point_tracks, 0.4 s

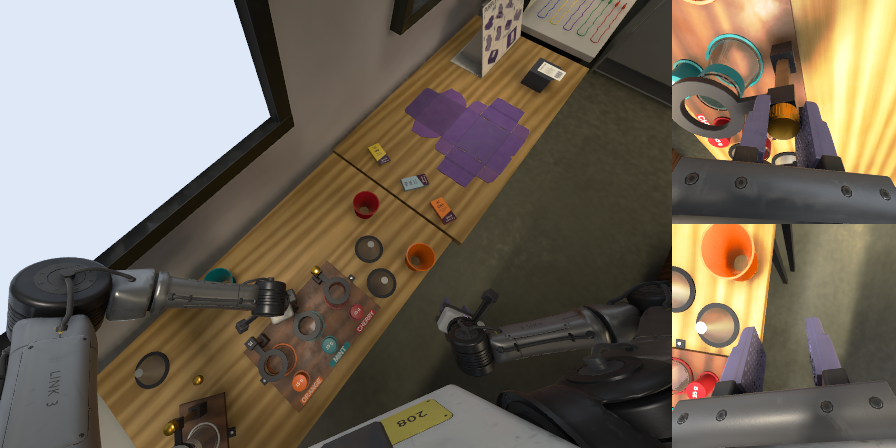R 316 228 697, 23 -16 96, 91 39 -15, 40. L -151 232 747, 0 37 93, -43 -84 33, 27. Base. Head -20 69. Camera 962, 0 -36 -93
0: (463.8, 333.5, 0.582)
1: (442.1, 303.1, 0.702)
2: (463.8, 312.8, 0.693)
10: (273.4, 299.9, 0.635)
11: (279.6, 296.2, 0.755)
12: (285.5, 311.6, 0.739)
base: (0.000, 0.000, 0.000)
head: (-0.349, 1.200)

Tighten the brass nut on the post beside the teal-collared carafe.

0: (463.7, 333.4, 0.582)
1: (442.1, 303.0, 0.702)
2: (463.8, 312.7, 0.693)
10: (274.1, 300.1, 0.635)
11: (278.2, 294.3, 0.757)
12: (288.1, 313.1, 0.738)
head: (-0.348, 1.200)
